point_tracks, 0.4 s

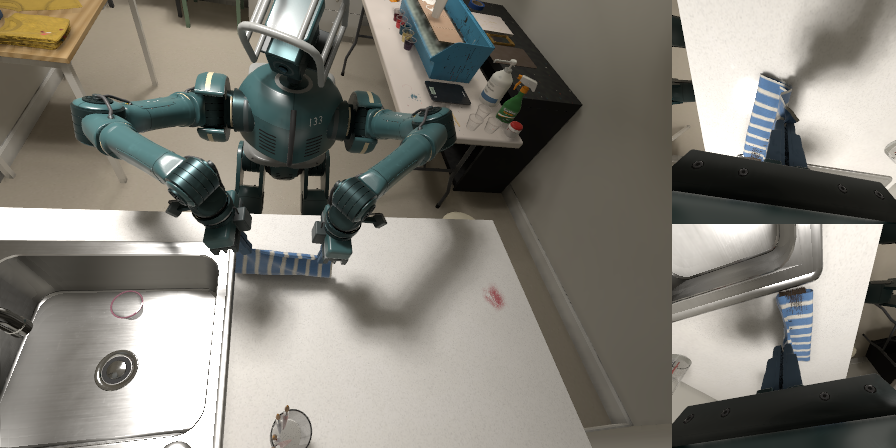R -189 49 689, 17 55 82, -7 -82 57, 2. L -29 73 731, -29 55 78, 7 83 -56, 2. Base. Camera 757, 19 -56 -81
0: (217.9, 213.4, 0.591)
1: (243.8, 250.9, 0.683)
2: (244.8, 241.9, 0.695)
10: (338.2, 226.5, 0.637)
11: (322.3, 260.3, 0.725)
12: (321.9, 251.6, 0.737)
base: (0.000, 0.000, 0.000)

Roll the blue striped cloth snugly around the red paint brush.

0: (223.8, 183.7, 0.654)
1: (247.0, 221.1, 0.747)
2: (247.7, 213.9, 0.758)
10: (333.6, 200.2, 0.692)
11: (319.1, 233.9, 0.781)
12: (318.8, 226.8, 0.792)
